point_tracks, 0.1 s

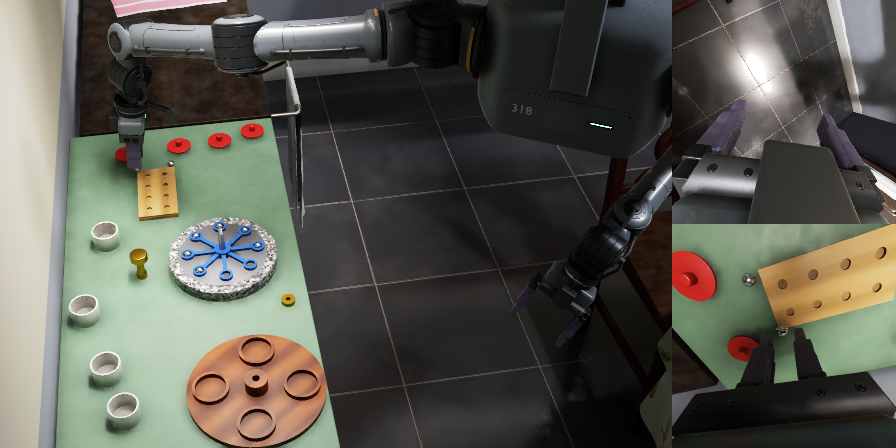R -426 -142 2042, -9 74 67, 7 68 -73, 27. L 393 193 1865, -45 73 51, -81 -57 10, 94. Base. Camera 2193, 0 -74 -68
0: (131.1, 110.1, 1.961)
1: (135.1, 149.3, 2.059)
2: (133.3, 163.2, 2.024)
10: (573.7, 279.1, 1.803)
11: (513.4, 305.4, 1.870)
12: (562.5, 339.6, 1.859)
base: (0.000, 0.000, 0.000)

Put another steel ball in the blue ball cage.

0: (133.3, 116.5, 1.974)
1: (137.1, 155.2, 2.072)
2: (135.4, 169.1, 2.037)
10: (574.1, 279.2, 1.803)
11: (513.7, 305.5, 1.870)
12: (562.9, 339.8, 1.859)
